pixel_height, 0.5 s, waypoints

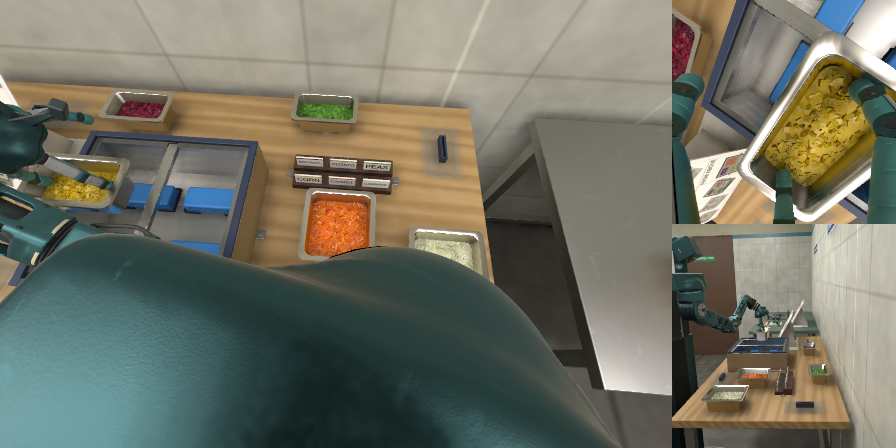R -472 437 316, 2 95 31, -8 31 -95, 136, tips 0 -84 153, 63 36 156, -62 36 156. Base. Camera 645, 0 91 41, 100 0 0

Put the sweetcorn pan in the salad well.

R081166197499500499512t500500500i543525470m456526470 B500500500
